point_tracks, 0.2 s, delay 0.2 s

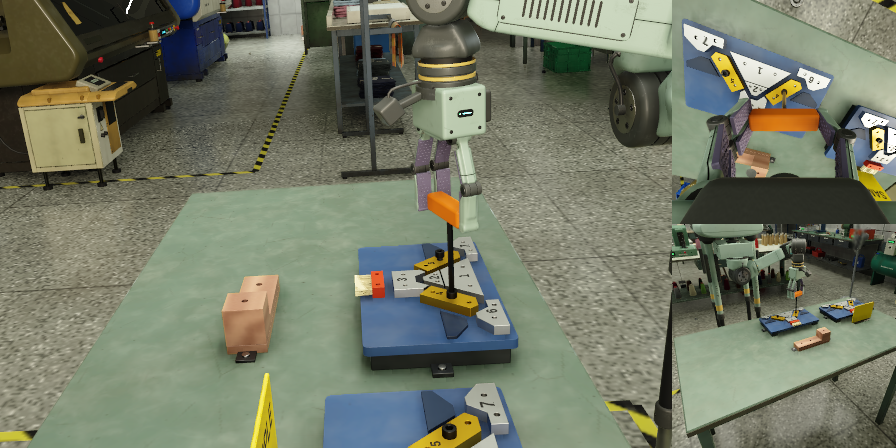R 134 -19 848, 8 93 35, 31 31 -90, 79. Base. Camera 446, -7 -94 -34
0: (446.7, 106.0, 0.806)
1: (430.8, 195.1, 0.892)
2: (469.1, 219.8, 0.803)
base: (0.000, 0.000, 0.000)

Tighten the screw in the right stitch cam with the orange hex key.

0: (442.8, 87.0, 0.800)
1: (420.2, 182.1, 0.876)
2: (472.4, 197.6, 0.807)
